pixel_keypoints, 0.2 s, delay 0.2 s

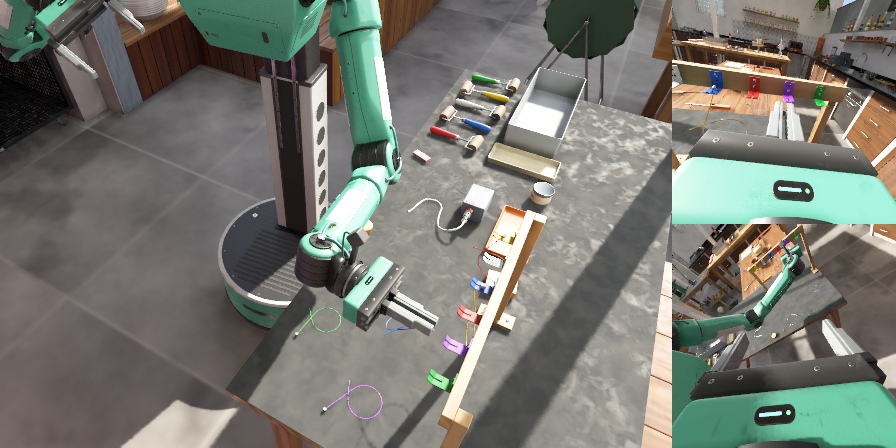R -402 -318 878, 77 64 5, -61 76 -23, 110. L 139 151 737, 82 44 -37, -57 60 -56, 5. Camera 945, 0 -68 -73

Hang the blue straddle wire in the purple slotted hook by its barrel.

R226173500304202500253274500 L521601462590660473594645471
